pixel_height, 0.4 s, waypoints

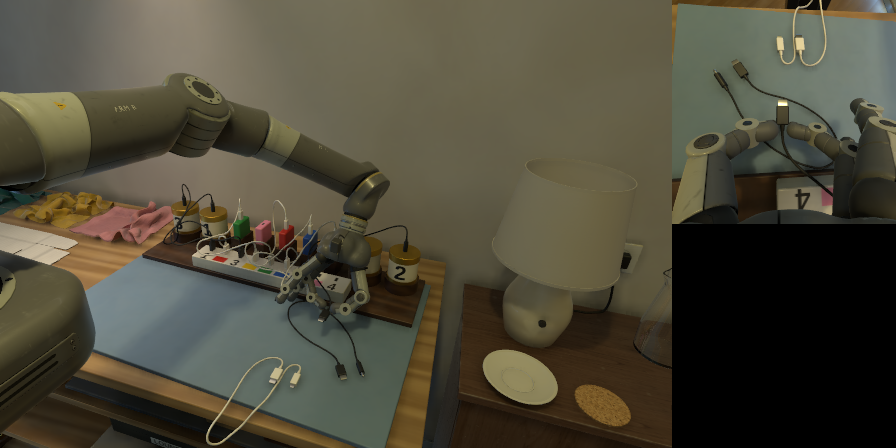R 1 558 707, -27 85 -45, -91 -7 40, 9, tips 0 -19 158, 30 95 176, 0 14 161, -30 96 175. Base. Camera 627, 2 45 89, 100 -4 0

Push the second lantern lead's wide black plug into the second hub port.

R325293107506493504491t500505497i500499500m500492496r500499500 B500500500
